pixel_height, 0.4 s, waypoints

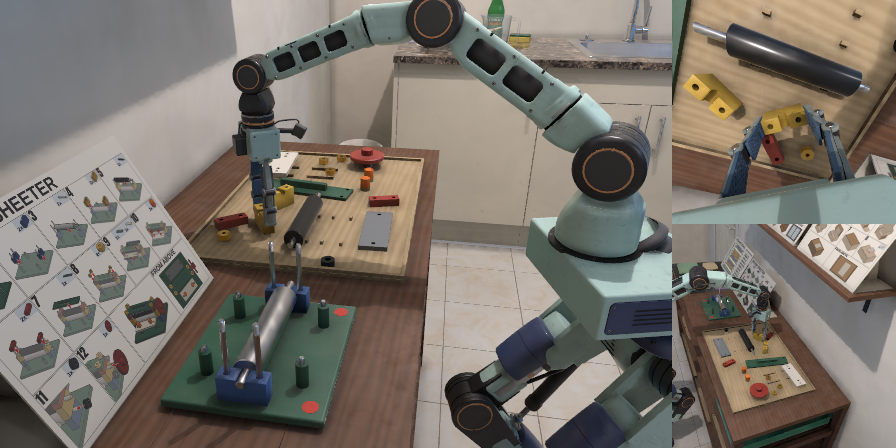R -154 498 1104, 0 100 -1, 39 -1 -92, 67. Base. Camera 548, 0 44 90, 100 1 0

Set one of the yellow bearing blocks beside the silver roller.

R263199077501496500487 B500500500
